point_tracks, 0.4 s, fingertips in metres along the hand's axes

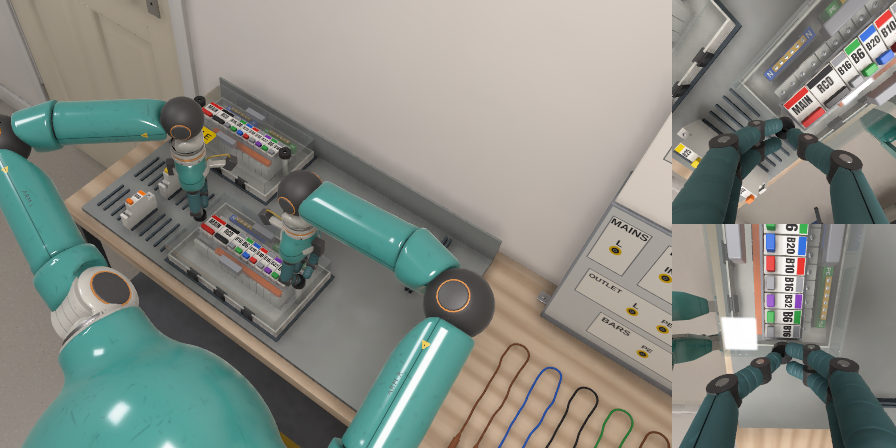R -67 90 1188, -6 59 81, 53 -67 53, 3, tips 0 -11 146, 12 10 146, -12 10 146. L -268 -35 1267, -6 60 80, 12 80 -59, 4, tips 0 12 146, 12 -10 146, -12 -10 147. Base. Camera 1126, 6 -59 -80
0: (298.9, 234.7, 1.091)
1: (294.5, 277.0, 1.181)
2: (301.6, 267.9, 1.194)
3 thumb: (0.000, -0.011, 0.146)
4 index: (0.012, 0.010, 0.146)
5 middle: (-0.012, 0.010, 0.146)
10: (189.9, 163.7, 1.172)
11: (197.3, 210.0, 1.260)
12: (197.3, 200.3, 1.275)
13 thumb: (0.000, 0.012, 0.146)
14 index: (0.012, -0.010, 0.146)
15 middle: (-0.012, -0.010, 0.147)
base: (0.000, 0.000, 0.000)

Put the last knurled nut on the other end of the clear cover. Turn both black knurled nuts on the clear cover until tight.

0: (298.3, 234.4, 1.091)
1: (299.4, 277.6, 1.181)
2: (295.3, 267.0, 1.194)
4 index: (0.012, 0.009, 0.146)
10: (189.3, 163.7, 1.172)
11: (202.1, 208.0, 1.264)
12: (192.1, 203.0, 1.271)
13 thumb: (0.000, 0.011, 0.146)
14 index: (0.012, -0.010, 0.147)
15 middle: (-0.012, -0.010, 0.146)
